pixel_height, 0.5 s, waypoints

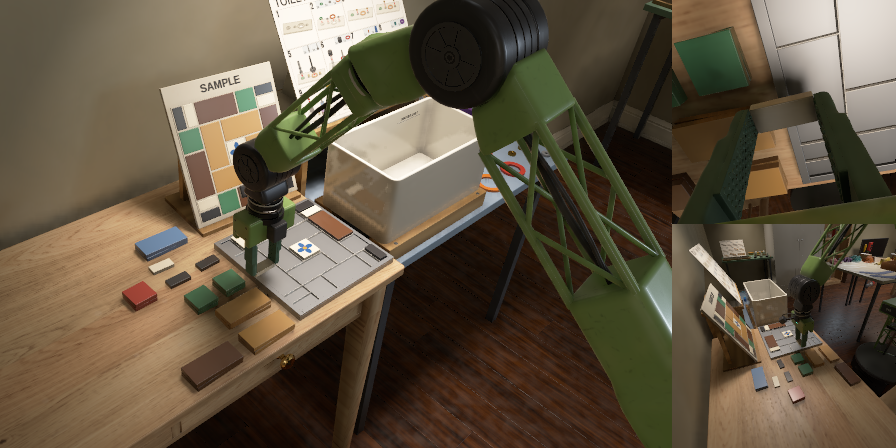R -61 837 933, -1 100 0, 70 0 72, 45. Base. Camera 890, 6 61 79, 100 -10 0

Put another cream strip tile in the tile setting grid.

R297286034499502499490 B501500500
